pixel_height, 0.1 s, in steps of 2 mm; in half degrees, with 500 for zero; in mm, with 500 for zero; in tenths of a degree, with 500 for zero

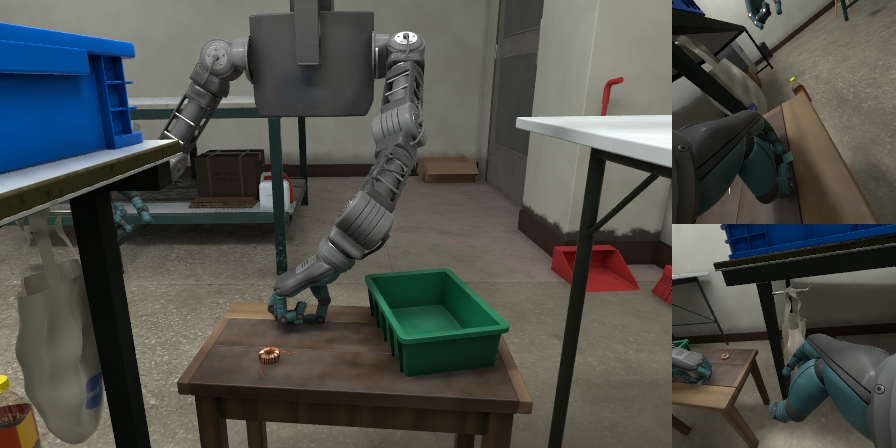R -383 245 834, 62 77 -14, -22 0 -98, 29, tips 15 16 124, 15 77 125, 6 44 74, -10 40 66. L -71 400 708, -4 100 -1, 100 4 6, 6, tips 17 -31 105, 19 -60 107, 6 -43 74, -10 -40 66. Base. Camera 814, 0 29 96, 100 2 0

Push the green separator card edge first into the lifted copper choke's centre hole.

R135221285500500500499t500500500i500500500m500500499r500500500 L298328204501500500496t500498501i500504501m500500501r500500500 B500500500
